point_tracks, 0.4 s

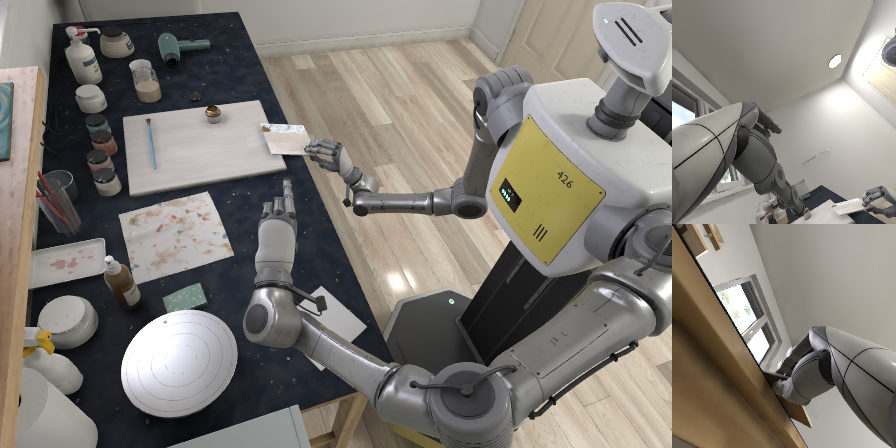R -84 -230 1393, -95 -31 10, 12 -62 -77, 0, tips 17 40 134, 24 57 135, 7 55 136, -11 52 131. L -98 -25 876, -5 -47 88, -5 88 47, 73, tips 9 10 133, 16 -111 135, 6 -47 80, -11 -43 72. Camera 927, 9 -64 -76
0: (344.5, 161.1, 1.380)
1: (308.2, 152.4, 1.401)
2: (308.7, 147.6, 1.385)
3: (0.017, 0.040, 0.134)
4: (0.024, 0.057, 0.135)
5: (0.007, 0.055, 0.136)
6: (-0.011, 0.052, 0.131)
10: (282.4, 241.2, 0.771)
11: (285.9, 230.7, 0.898)
12: (285.6, 188.9, 0.855)
13: (0.009, 0.010, 0.133)
14: (0.016, -0.111, 0.135)
15: (0.006, -0.047, 0.080)
16: (-0.011, -0.043, 0.072)

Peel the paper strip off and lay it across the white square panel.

0: (342.7, 163.7, 1.387)
1: (307.8, 148.3, 1.390)
2: (309.3, 144.3, 1.374)
3: (0.018, 0.062, 0.126)
4: (0.023, 0.045, 0.130)
5: (0.006, 0.047, 0.132)
6: (-0.011, 0.048, 0.130)
10: (282.4, 241.1, 0.771)
11: (285.9, 230.6, 0.898)
12: (285.7, 188.8, 0.854)
14: (0.016, -0.112, 0.134)
